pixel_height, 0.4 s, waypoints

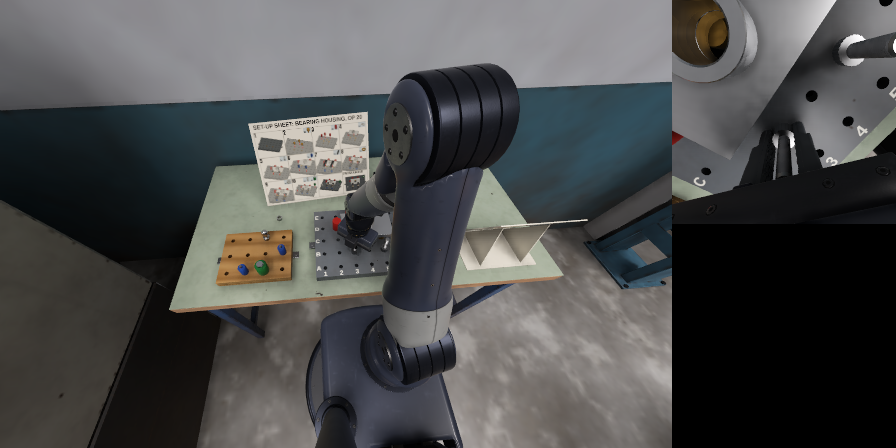R 62 649 354, 0 100 0, 83 0 -56, 23. Base. Head -5 55. Camera 695, 0 82 57, 100 0 0

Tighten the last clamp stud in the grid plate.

R354248046500599500477 B500500500
